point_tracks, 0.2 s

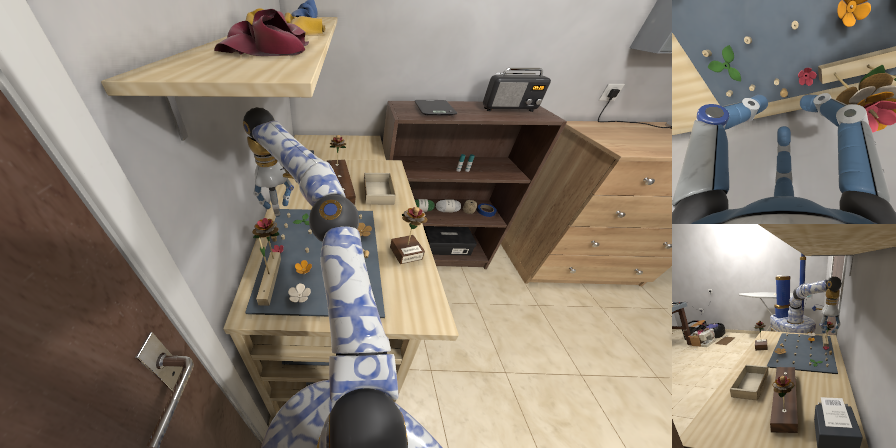R -180 -53 825, 2 75 66, -72 47 -51, 43, tips 0 -30 147, 25 15 147, -25 15 146. Base. Camera 1504, 0 -76 -65
0: (268.3, 170.5, 0.747)
1: (284.0, 201.0, 0.841)
2: (266.8, 210.0, 0.809)
3: (0.000, -0.030, 0.147)
4: (0.025, 0.015, 0.147)
5: (-0.025, 0.015, 0.146)
base: (0.000, 0.000, 0.000)

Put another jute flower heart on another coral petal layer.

0: (268.1, 175.3, 0.760)
1: (282.4, 204.3, 0.857)
2: (267.7, 214.5, 0.820)
3: (0.000, -0.029, 0.147)
5: (-0.025, 0.014, 0.146)
